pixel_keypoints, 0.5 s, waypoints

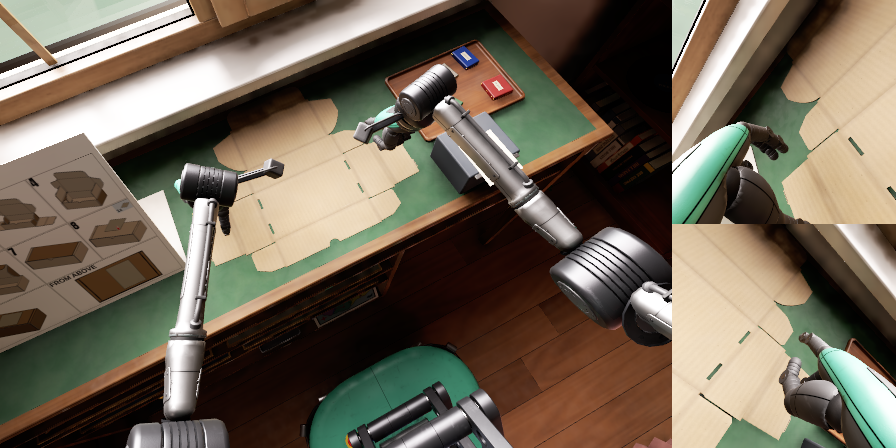R 119 -136 735, 24 57 78, -43 -66 61, 0, tips 32 83 87, 27 143 97, 5 40 64, -10 37 59, -21 38 54. L -229 -26 710, -11 56 82, 47 76 -46, 78, tips 15 0 125, 24 -93 125, 6 -93 125, -10 -40 66, -21 -39 60. Base. Camera 1476, -5 -36 -93

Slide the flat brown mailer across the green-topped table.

R550344548559416542554408542t500500500i500500500m500499500r500500500l500500500 L379429554396517546380459547t500500500i500500500m500500500r500500499l500500500 B500500500
